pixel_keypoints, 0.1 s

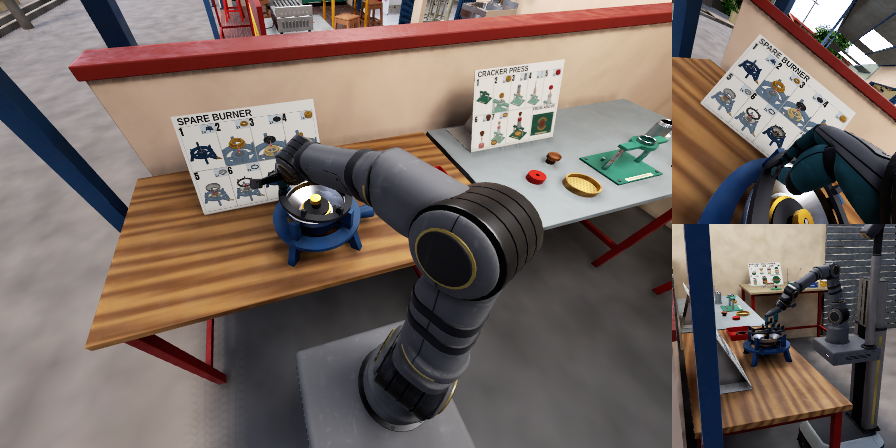R -136 -84 651, -17 60 78, -24 -79 56, 0, tips 14 37 102, 13 52 104, 6 38 53. Base. Camera 1456, 0 -64 -77

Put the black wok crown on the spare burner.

R440402517446461518445453518t508535475i516453456 B500500500
